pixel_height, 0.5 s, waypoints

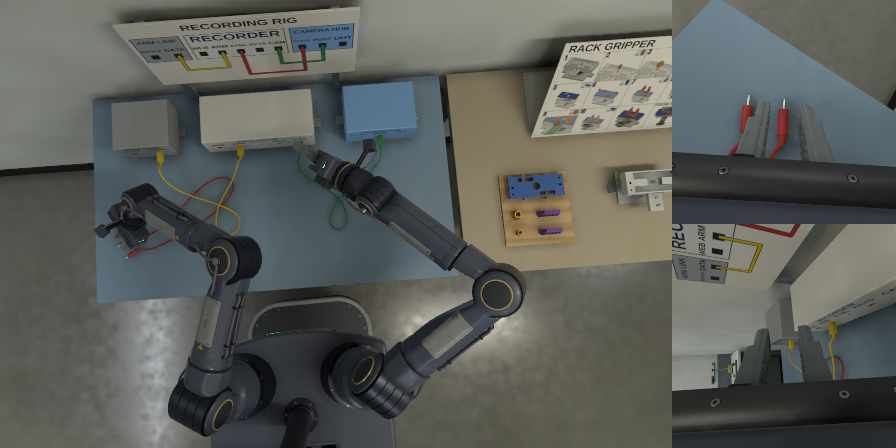R -81 1129 304, -74 36 57, 44 90 1, 25. L -581 1332 107, -53 77 -36, -57 0 82, 25. Base. Camera 1378, 0 99 11, 100 0 0

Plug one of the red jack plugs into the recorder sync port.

R301147249500500500500 L125239017499497500500 B500500500
